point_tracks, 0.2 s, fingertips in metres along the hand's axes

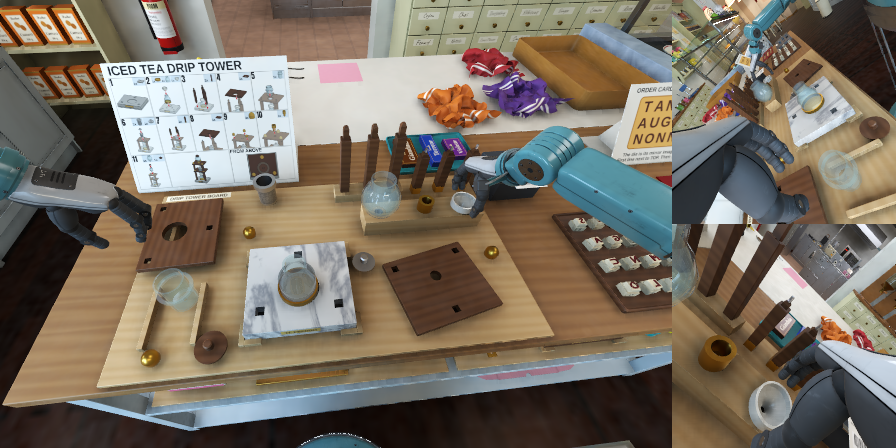R 291 -58 663, 0 63 77, -11 -77 63, 70, tips 15 4 124, 24 89 125, 6 89 125. L -338 20 467, 0 63 78, -93 28 -22, 39, tips 15 -20 124, 24 -74 125, 6 -74 126. Base. Camera 1319, 0 -63 -78
0: (486.8, 153.3, 0.570)
1: (473.6, 212.1, 0.635)
2: (458.1, 183.3, 0.692)
3 thumb: (0.015, 0.004, 0.124)
4 index: (0.024, 0.089, 0.125)
5 middle: (0.006, 0.089, 0.125)
10: (65.5, 179.0, 0.373)
11: (98.8, 241.3, 0.460)
12: (139.9, 230.3, 0.474)
13 thumb: (0.015, -0.020, 0.124)
14 index: (0.024, -0.074, 0.125)
15 middle: (0.006, -0.074, 0.126)
base: (0.000, 0.000, 0.000)

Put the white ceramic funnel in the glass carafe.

0: (485.3, 156.2, 0.576)
1: (472.1, 213.6, 0.642)
2: (457.4, 186.0, 0.696)
3 thumb: (0.015, 0.007, 0.124)
4 index: (0.024, 0.087, 0.125)
5 middle: (0.006, 0.086, 0.125)
10: (65.5, 179.0, 0.374)
11: (98.8, 241.2, 0.460)
12: (139.9, 230.2, 0.474)
13 thumb: (0.015, -0.019, 0.124)
14 index: (0.024, -0.073, 0.125)
15 middle: (0.006, -0.074, 0.125)
